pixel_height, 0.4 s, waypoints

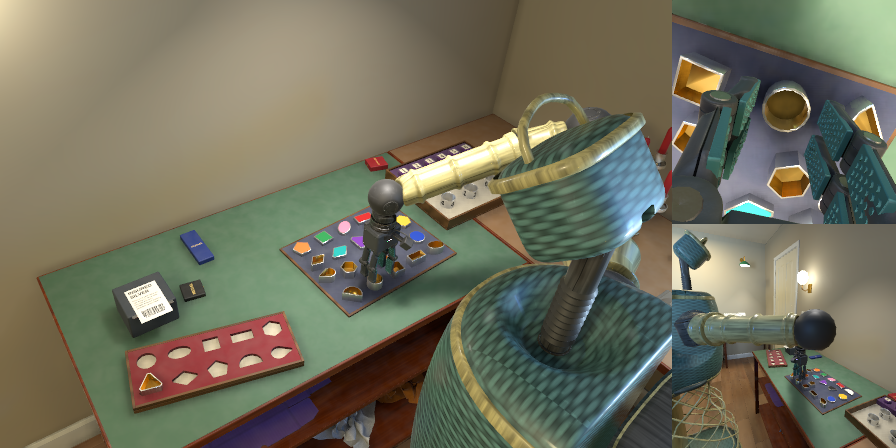R 156 1087 1115, 0 100 0, -77 0 -63, 48. Camera 1156, 3 65 76, 100 -4 0

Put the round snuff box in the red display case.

R374275038500500500500
